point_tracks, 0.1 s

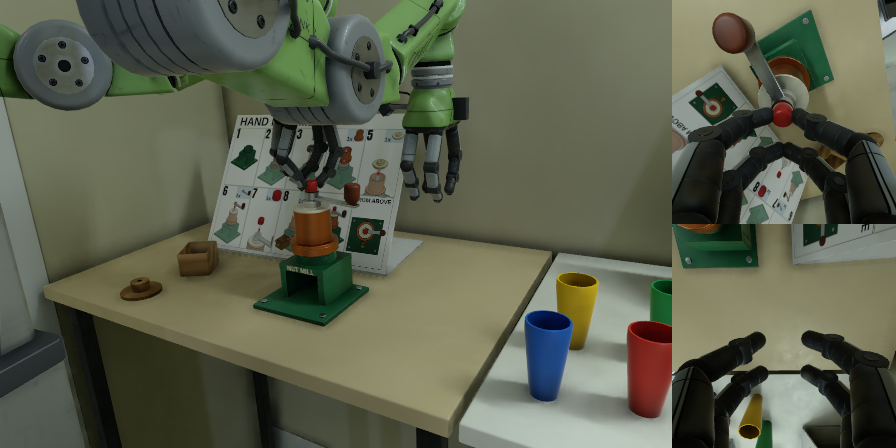R 147 -55 779, 6 95 30, 53 -28 80, 32, tips 18 -24 147, 18 24 147, -18 24 147, -18 -24 147. L -48 -73 793, -1 90 43, -87 20 -45, 13, tips 18 13 146, 18 -16 146, -18 -5 145, -18 5 145. Base. Camera 1160, -6 -95 -30
0: (431.1, 106.8, 0.744)
1: (424.5, 191.0, 0.759)
2: (437.3, 183.4, 0.800)
3: (0.018, -0.024, 0.147)
4: (0.018, 0.024, 0.147)
5: (-0.018, 0.024, 0.147)
6: (-0.018, -0.024, 0.147)
10: (302.8, 98.1, 0.742)
11: (294.1, 177.8, 0.786)
12: (313.3, 174.5, 0.801)
13: (0.018, 0.013, 0.146)
14: (0.018, -0.016, 0.146)
15: (-0.018, -0.005, 0.145)
16: (-0.018, 0.005, 0.145)
base: (0.000, 0.000, 0.000)

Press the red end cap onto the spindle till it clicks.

0: (430.9, 106.8, 0.744)
1: (424.4, 191.0, 0.759)
2: (437.3, 183.4, 0.800)
3: (0.018, -0.023, 0.147)
6: (-0.018, -0.023, 0.147)
10: (303.0, 101.3, 0.744)
11: (298.3, 179.9, 0.791)
12: (309.9, 177.9, 0.800)
13: (0.018, -0.007, 0.136)
14: (0.018, 0.015, 0.130)
15: (-0.018, 0.023, 0.128)
16: (-0.018, -0.023, 0.128)
